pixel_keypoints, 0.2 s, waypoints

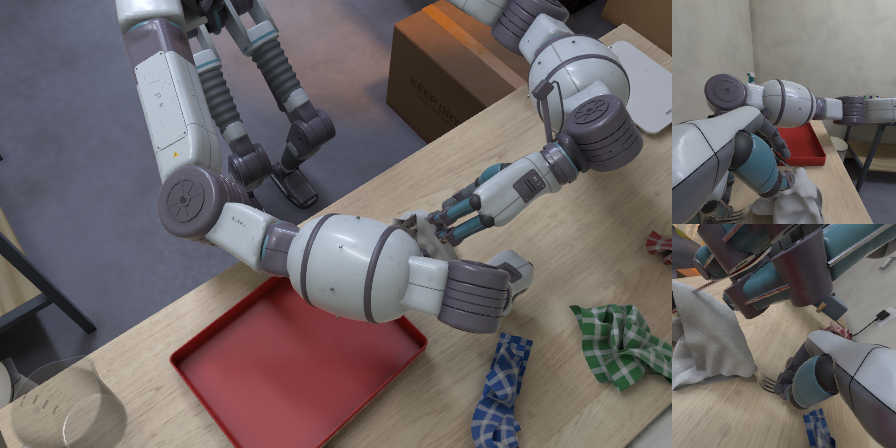R 258 128 989, 1 50 86, 79 -53 30, 0, tips 16 56 151, 30 55 152, 4 65 154. L 174 -18 920, -58 25 78, 54 -60 59, 22, tips 21 -37 153, 30 -79 154, 6 -79 154. Base. Camera 1790, 0 -50 -87

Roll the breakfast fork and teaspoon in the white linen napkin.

R666571508645620508653610508t510529486i498486493m502488494 L658448524607470523594495521t500500500i500500500m500499500 B501500500
